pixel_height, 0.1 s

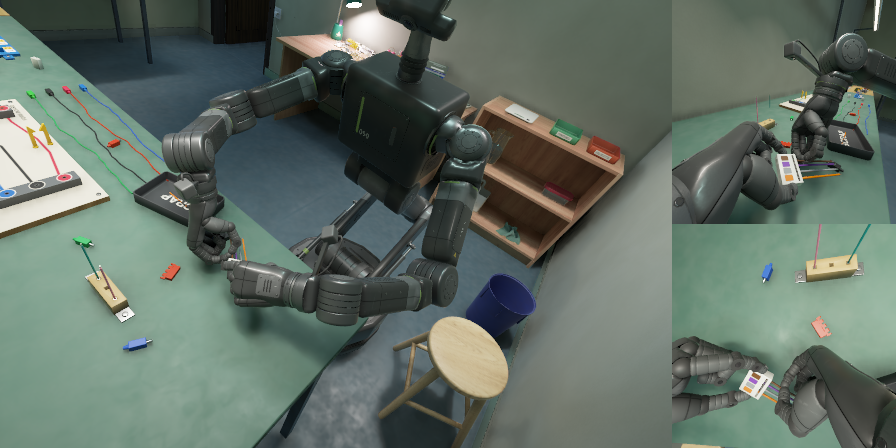R -78 550 452, 80 59 -7, -58 74 -34, 0, tips 17 40 105, 19 50 107, 7 44 66, -10 40 59, -21 40 53. L -58 530 411, -39 67 63, 92 27 28, 27, tips 12 -17 124, 15 -72 126, 7 -45 62, -10 -44 55, -22 -42 51. Base. Camera 597, 16 66 73, 97 -24 0

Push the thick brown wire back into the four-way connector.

R234256048t503517488i504485488m500500499r500501499l500501499 L240266068500500500485t503481496i502517496m500500500r500500500l500499500 B500500500
